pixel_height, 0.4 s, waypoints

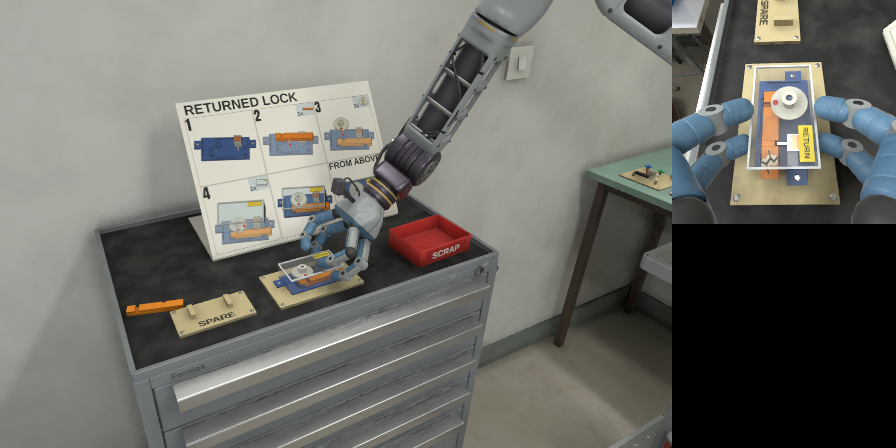R -30 489 746, -67 64 -37, -48 0 88, 46, tips 18 -30 131, 18 31 132, -18 36 135, -18 -37 135. Base. Camera 525, 0 48 88, 100 -1 0

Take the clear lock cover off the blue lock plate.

R315264032500500500454t500524499i500465482m500459476r500542476 B500500500
